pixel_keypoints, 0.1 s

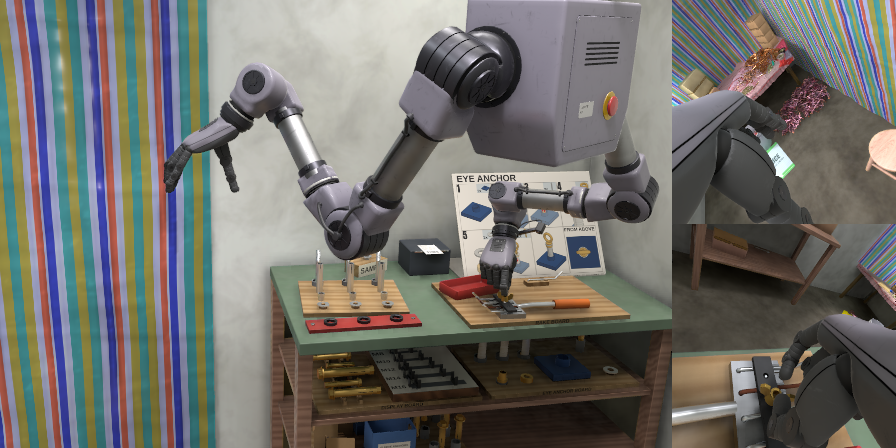R 412 171 1781, 6 97 25, -47 24 -85, 6, tips 16 31 108, 22 60 108, 5 45 63, -12 42 56, -28 40 51. L -253 -74 1384, -7 95 31, 100 4 8, 96, tips 15 12 123, 26 -105 124, 5 -106 125, -16 -106 122, -40 -102 103. Base. Camera 704, 3 -96 -28

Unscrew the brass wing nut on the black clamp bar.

R668531502670599499662603501t500499500i500502501m500498507r500500506l500499504 L368348500 B500500500
